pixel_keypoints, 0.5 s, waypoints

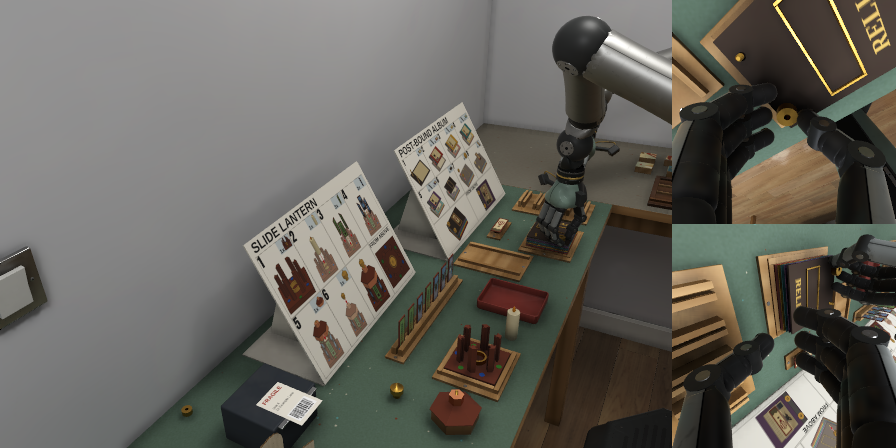R 615 -100 1568, -34 92 -18, -40 -32 -86, 17, tips 0 -18 145, 23 17 146, 0 17 147, -23 17 147. L 545 27 1437, 5 88 47, 95 -18 24, 21, tips 0 20 146, 23 -15 146, 0 -18 147, -23 -15 146. Base. Camera 785, -5 -88 -47

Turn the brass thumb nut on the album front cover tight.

R742381500731447502730437498t500500500i500500500m500500500r500500499 L729448500721508511725521489t500502499i500495501m500498500r500495501 B500500500
